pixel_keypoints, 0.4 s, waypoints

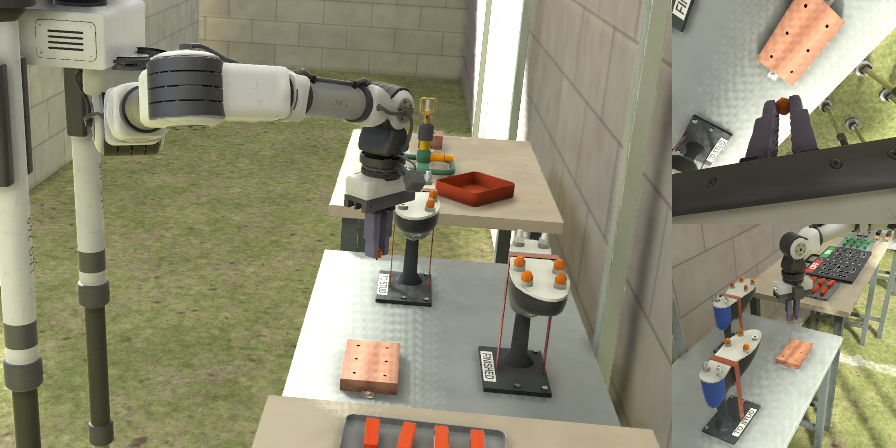R 64 37 1484, -5 94 33, -71 20 -67, 13. Base. Camera 1390, 5 -94 -32

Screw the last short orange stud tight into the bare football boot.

R557359540552464538552470541 B500501500
